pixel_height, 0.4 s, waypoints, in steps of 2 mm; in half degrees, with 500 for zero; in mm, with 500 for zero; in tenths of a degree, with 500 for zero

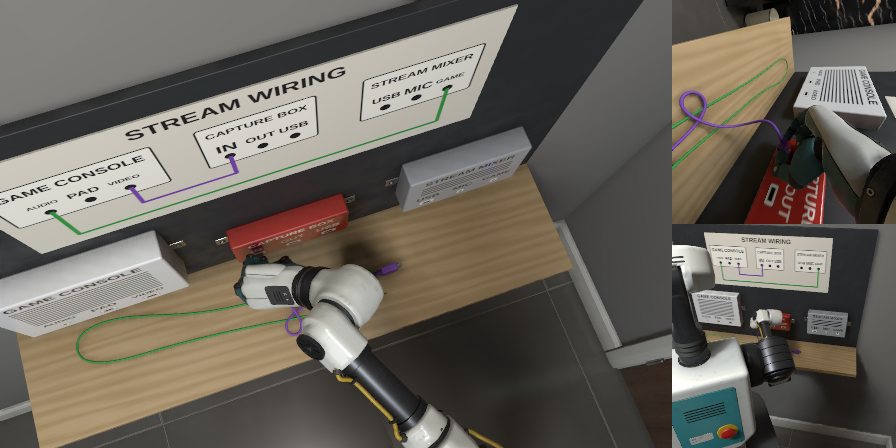R -119 1071 250, -25 71 66, -92 3 -38, 9, tips 18 30 107, 18 61 109, 6 46 63, -11 43 55, -22 42 50. Base. Camera 2037, 0 96 29, 100 0 0

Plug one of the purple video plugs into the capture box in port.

R262262484507500493491t500516491i504479487m500500500r500500500l500500500 B500500500
